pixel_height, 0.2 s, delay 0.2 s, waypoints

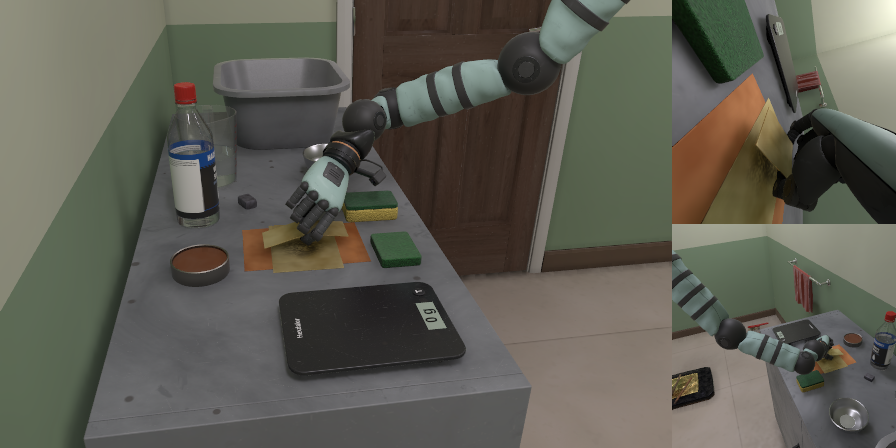R -60 460 864, -63 76 -14, 7 -12 -99, 2, tips 15 34 108, 22 57 109, 5 44 72, -11 40 65, -27 38 58. Base. Camera 480, 0 45 89, 100 -1 0

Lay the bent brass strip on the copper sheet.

R297243007500501500499t500501500i500500499m500500500r500500500l500500500 B500500500
